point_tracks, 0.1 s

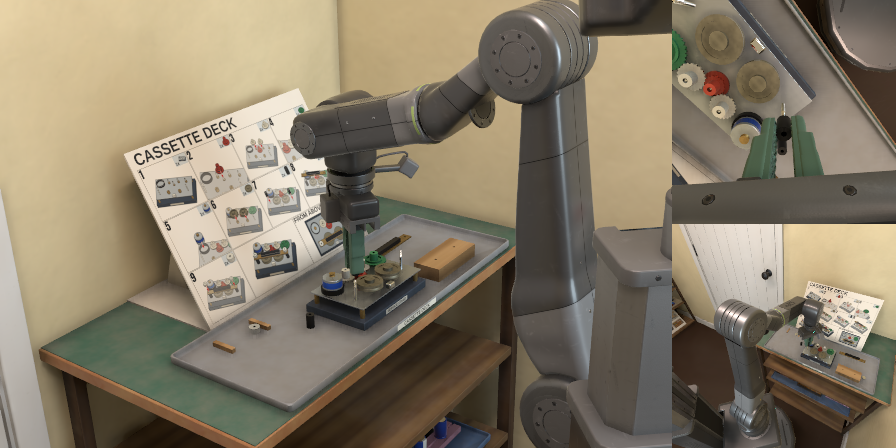R 28 58 1428, 4 92 40, 31 37 -88, 12. Base. Camera 1531, -4 -92 -40
0: (350.6, 187.3, 1.380)
1: (350.0, 257.3, 1.442)
2: (356.9, 265.8, 1.414)
base: (0.000, 0.000, 0.000)

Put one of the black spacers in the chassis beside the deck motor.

0: (350.4, 192.0, 1.383)
1: (350.2, 262.3, 1.443)
2: (356.1, 269.6, 1.419)
